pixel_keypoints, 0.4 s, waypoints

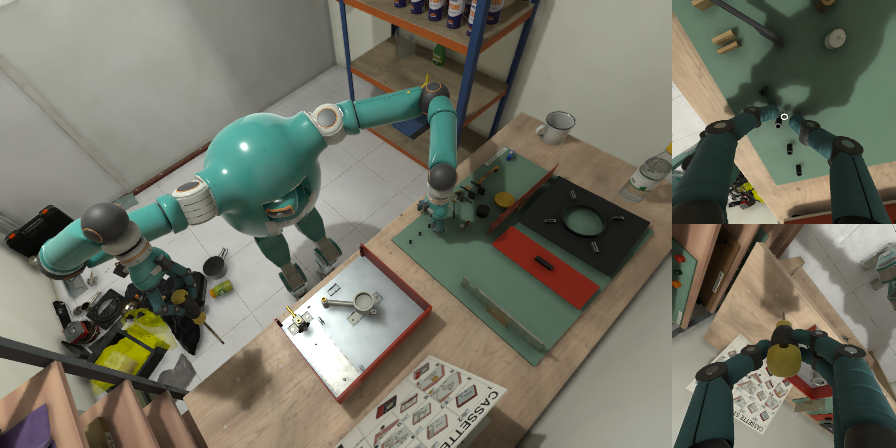R -332 168 754, 32 73 61, 7 -66 75, 22, tips 0 -21 144, 12 17 146, -12 20 146. L 302 1 1085, 13 52 85, 28 80 -53, 41, tips 0 14 145, 12 -14 146, -12 -74 147. Base. Camera 972, -13 -54 -83

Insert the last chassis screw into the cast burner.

R312560500344622507350606493t500535481i500469483m500467482 L599467500598509502592490498t500498500i500502500m500500500 B500500500
